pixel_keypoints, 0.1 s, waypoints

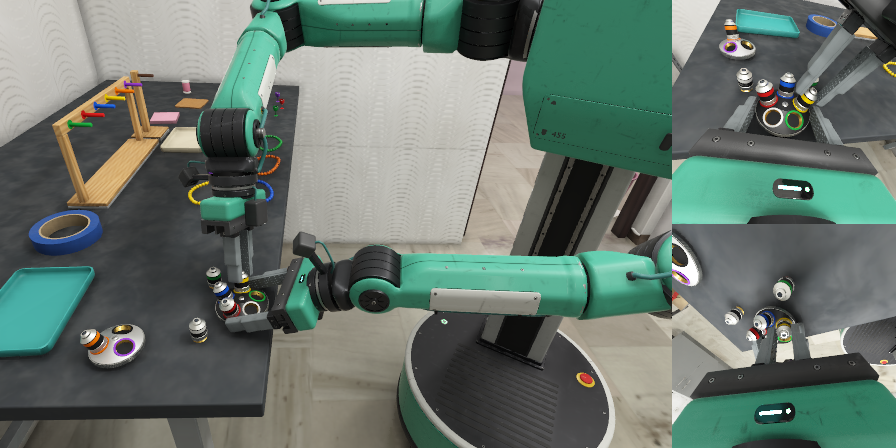R -148 73 639, 2 97 24, 30 -24 92, 21. L -137 119 627, -92 22 33, 17 -55 82, 79. Camera 471, 4 -83 -56

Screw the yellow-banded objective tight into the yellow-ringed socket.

R398455500394573510414564491 L481596501420586494399648506
